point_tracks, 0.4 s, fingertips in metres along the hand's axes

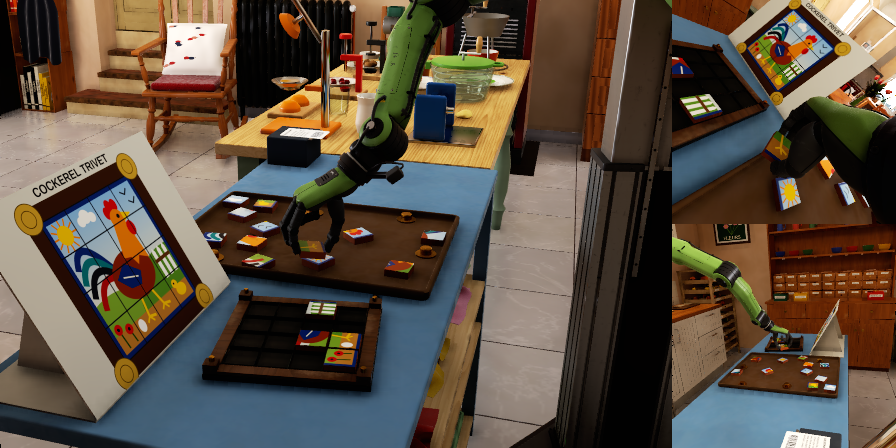R -43 36 1346, -15 91 38, -95 -3 -31, 40, tips 15 18 124, 24 74 125, 6 72 125, -10 42 56. Base. Camera 605, 1 -93 -37
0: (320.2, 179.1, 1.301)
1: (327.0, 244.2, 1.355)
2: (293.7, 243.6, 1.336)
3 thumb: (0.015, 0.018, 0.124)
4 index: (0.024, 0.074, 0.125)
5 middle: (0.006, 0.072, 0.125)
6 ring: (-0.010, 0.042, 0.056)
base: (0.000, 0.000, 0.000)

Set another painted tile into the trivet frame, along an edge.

0: (341.2, 202.2, 1.199)
1: (341.3, 273.4, 1.246)
2: (313.8, 270.9, 1.235)
3 thumb: (0.016, 0.030, 0.122)
4 index: (0.023, 0.067, 0.124)
5 middle: (0.006, 0.068, 0.124)
